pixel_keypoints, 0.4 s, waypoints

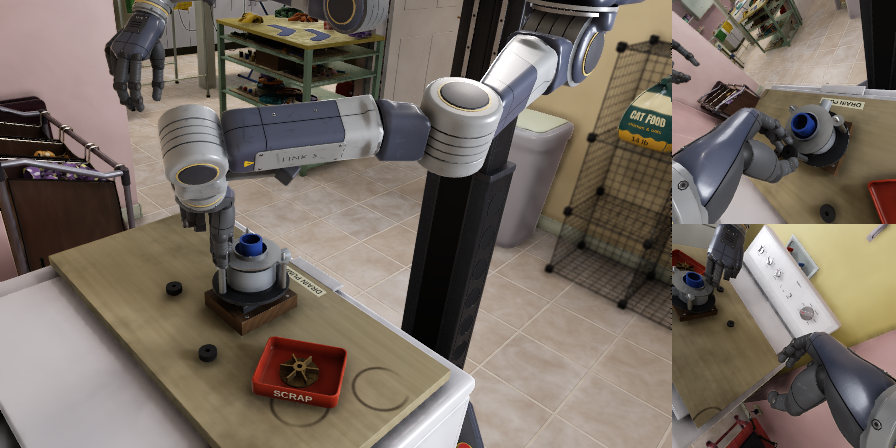R -334 -221 936, -7 87 49, -30 45 -84, 46, tips 15 17 124, 23 77 125, 6 77 125, -10 40 66, -22 39 59. L -166 40 762, -7 86 50, 13 50 -85, 18, tips 18 -30 125, 24 -64 126, 6 -62 125, -10 -43 56, -22 -42 50. Base. Camera 567, 7 -87 -49

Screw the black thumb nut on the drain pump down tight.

R303205500322303502298318497t500500500i500499499m500501500r500500500l500500499 L382427500393553499379529500t500506500i500494500m500495500r500500500l500500500 B500500500
